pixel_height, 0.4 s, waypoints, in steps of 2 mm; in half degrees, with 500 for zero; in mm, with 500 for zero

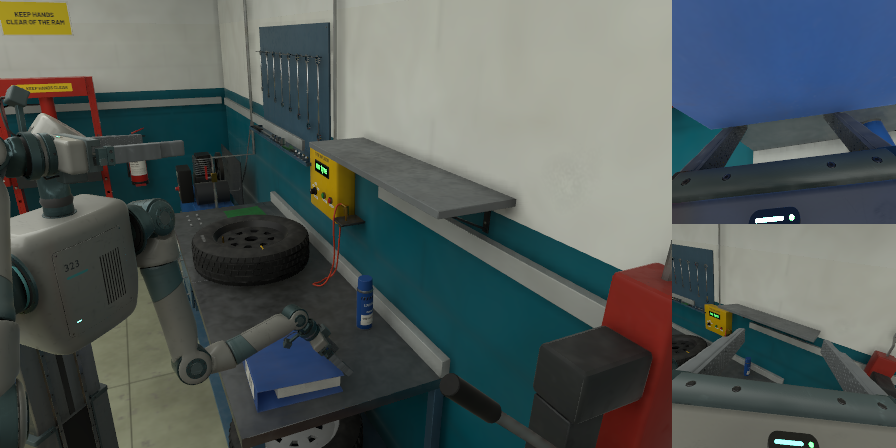R -314 174 836, 67 7 74, 75 -5 -66, 128. L 16 1040 1403, 58 79 21, -34 0 94, 128. Camera 1890, 0 36 93, 100 0 0

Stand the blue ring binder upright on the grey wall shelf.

R153144858500500500500 L327371425499520501500
